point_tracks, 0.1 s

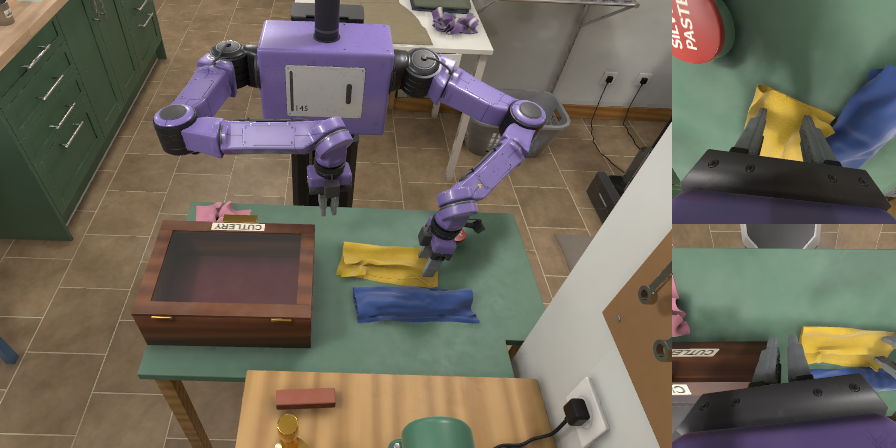R -19 -37 1134, -4 68 73, 98 -11 15, 15. L 225 97 1168, -18 67 72, 2 73 -68, 48. Base. Camera 931, 4 -68 -73
0: (328.4, 169.5, 1.046)
1: (320.0, 208.3, 1.131)
2: (334.2, 206.8, 1.137)
10: (442.0, 230.1, 1.082)
11: (427.7, 273.1, 1.145)
12: (423.5, 251.6, 1.191)
base: (0.000, 0.000, 0.000)

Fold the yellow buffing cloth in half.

0: (328.7, 169.6, 1.046)
1: (320.2, 208.4, 1.131)
2: (334.5, 206.9, 1.137)
10: (451.5, 230.1, 1.086)
11: (441.0, 273.0, 1.151)
12: (435.2, 251.5, 1.196)
